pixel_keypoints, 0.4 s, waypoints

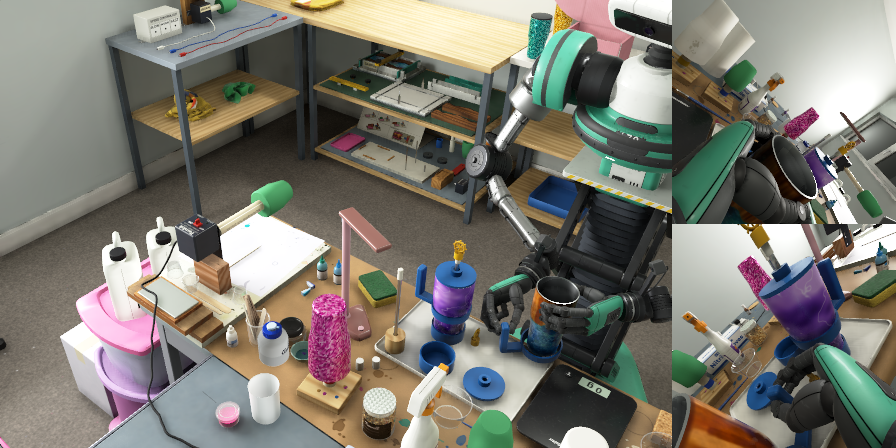R 362 223 1366, -10 84 -54, -99 -1 16, 11, tips 14 33 124, 23 59 125, 6 59 125, -10 43 55, -22 42 51. L 449 150 1317, -86 -28 43, 51 -48 71, 74, tips 18 -1 124, 21 -90 125, 4 -89 125, -13 -90 122, -28 -92 108. Base. Camera 1051, 0 -81 -58

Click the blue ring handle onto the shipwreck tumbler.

R664579500674653500657653501t500499500i500502500m500502500r500499500l501499500 L774636500719591496709622504t503434481i500538494m501521496r501510500l501502501
